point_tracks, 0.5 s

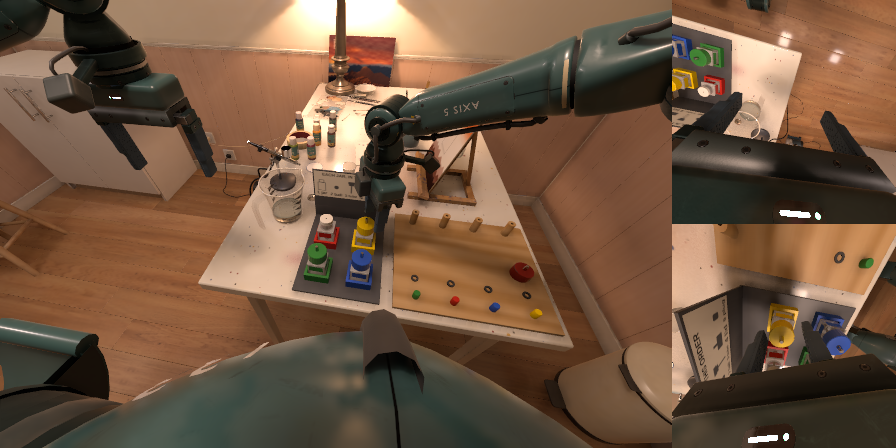R 82 -15 530, 0 68 74, 24 72 -66, 49. L -252 -93 384, 0 67 74, -99 -12 11, 110. Base. Camera 492, 0 -67 -74
0: (381.1, 168.8, 0.442)
1: (368.1, 205.1, 0.553)
2: (379.1, 227.6, 0.508)
10: (122.2, 76.6, 0.295)
11: (133.6, 158.9, 0.391)
12: (210.8, 166.6, 0.377)
base: (0.000, 0.000, 0.000)

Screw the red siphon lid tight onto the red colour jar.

0: (432.5, 177.5, 0.429)
1: (396.2, 221.4, 0.523)
2: (435.3, 226.7, 0.513)
10: (122.6, 76.5, 0.295)
11: (133.8, 158.9, 0.391)
12: (211.0, 166.6, 0.377)
